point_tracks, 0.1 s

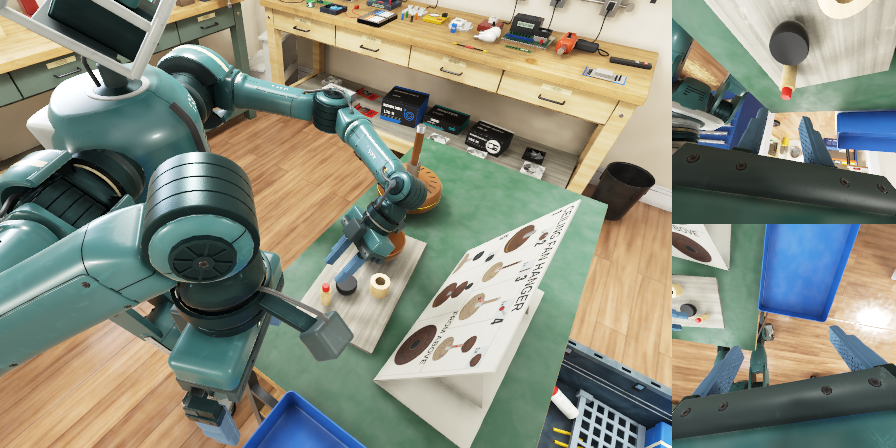R -84 143 370, -2 70 71, -20 69 -69, 110. L 1 88 754, -61 72 35, 39 65 -65, 40. Base. Camera 717, 2 -70 -71
0: (228.1, 299.6, 0.285)
1: (271.1, 311.1, 0.415)
2: (222.9, 438.6, 0.325)
10: (373.7, 224.1, 0.712)
11: (341.6, 277.6, 0.734)
12: (329.8, 256.0, 0.774)
base: (0.000, 0.000, 0.000)

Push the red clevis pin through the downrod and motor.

0: (228.3, 299.6, 0.285)
1: (271.2, 311.1, 0.416)
2: (223.1, 438.5, 0.325)
10: (371.1, 227.1, 0.716)
11: (339.3, 280.3, 0.738)
12: (327.7, 258.6, 0.777)
